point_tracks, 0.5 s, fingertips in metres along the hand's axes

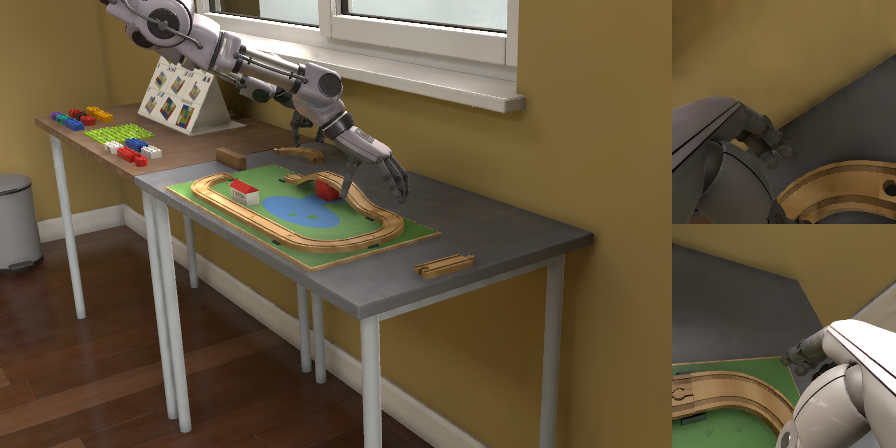R 73 -61 1707, 4 94 33, 98 3 -20, 96, tips 15 -12 123, 26 105 124, 5 106 125, -16 106 122, -40 102 103. L -72 -224 2315, 4 94 33, -78 24 -58, 57, tips 15 -11 124, 24 -83 125, 5 -82 125, -11 -40 66, -27 -37 59. Base. Camera 1332, -4 -94 -33
0: (370.6, 132.3, 1.667)
1: (343.1, 191.4, 1.718)
2: (401.5, 192.7, 1.695)
3 thumb: (0.015, -0.012, 0.123)
4 index: (0.026, 0.105, 0.124)
5 middle: (0.005, 0.106, 0.125)
6 ring: (-0.016, 0.106, 0.122)
7 little: (-0.040, 0.102, 0.103)
10: (305.6, 94.1, 2.275)
11: (296.3, 141.4, 2.293)
12: (319.2, 136.2, 2.337)
13 thumb: (0.015, -0.011, 0.124)
14 index: (0.024, -0.083, 0.125)
15 middle: (0.005, -0.082, 0.125)
16 ring: (-0.011, -0.040, 0.066)
17 little: (-0.027, -0.037, 0.059)
base: (0.000, 0.000, 0.000)

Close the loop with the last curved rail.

0: (370.6, 132.3, 1.667)
1: (343.1, 191.5, 1.718)
2: (401.5, 192.8, 1.695)
10: (305.7, 104.9, 2.284)
11: (298.7, 151.5, 2.305)
12: (317.1, 147.1, 2.342)
13 thumb: (0.015, -0.020, 0.124)
14 index: (0.023, -0.074, 0.126)
15 middle: (0.005, -0.075, 0.125)
17 little: (-0.027, -0.038, 0.059)
